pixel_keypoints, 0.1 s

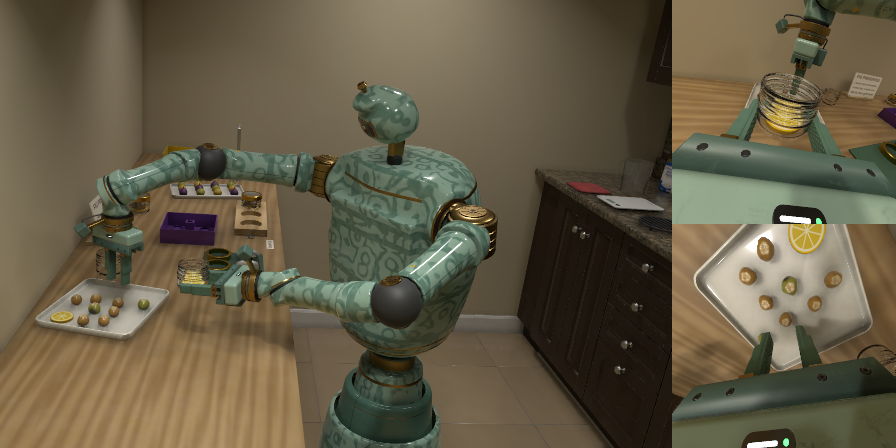R -500 121 1490, -9 94 32, -87 -23 43, 33. L -310 125 1405, -98 -4 21, 21 -31 93, 63. Base. Camera 1596, 10 -94 -32

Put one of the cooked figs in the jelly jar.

R281510503291587503274578503 L409589500364574497350594503 B500500500
